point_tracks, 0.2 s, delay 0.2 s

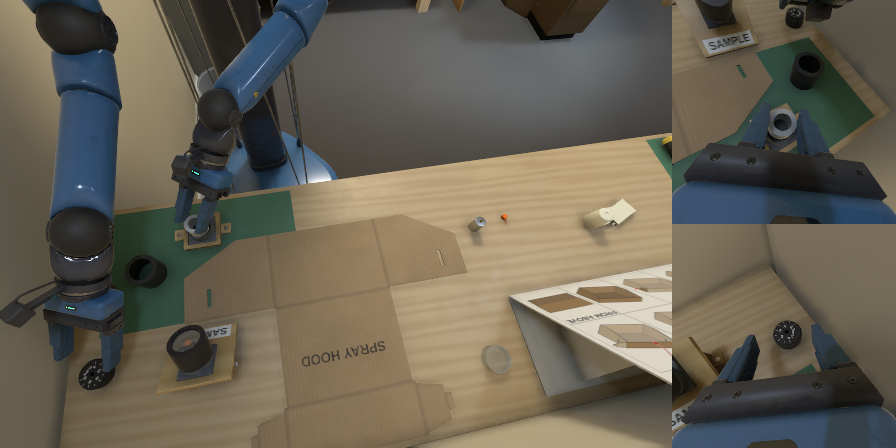R -419 222 518, -19 94 28, -98 -20 3, 74. L -289 -5 615, -38 87 31, -89 -43 13, 38. Base. Camera 649, 5 -37 -93
0: (84.0, 291.7, 0.485)
1: (113.5, 360.2, 0.517)
2: (60.4, 348.2, 0.520)
10: (205.4, 164.6, 0.577)
11: (178.8, 214.1, 0.619)
12: (203.1, 226.6, 0.611)
base: (0.000, 0.000, 0.000)

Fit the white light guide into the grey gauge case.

0: (84.0, 291.7, 0.485)
1: (113.5, 360.1, 0.517)
2: (60.3, 348.2, 0.520)
10: (206.4, 164.2, 0.580)
11: (187.4, 217.6, 0.618)
12: (195.8, 222.0, 0.616)
